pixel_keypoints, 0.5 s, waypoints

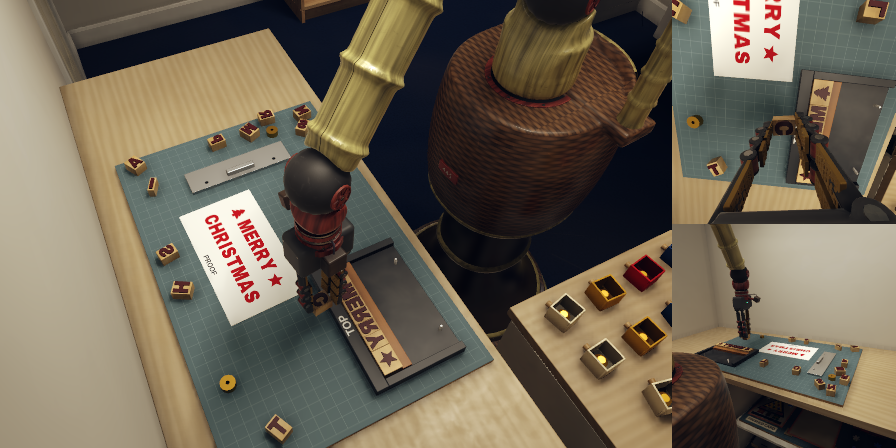R -26 115 897, -1 60 80, 81 -46 36, 33. Base. Camera 887, 0 -60 -80

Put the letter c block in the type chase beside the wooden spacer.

R527473578511545574536529566 B500500500
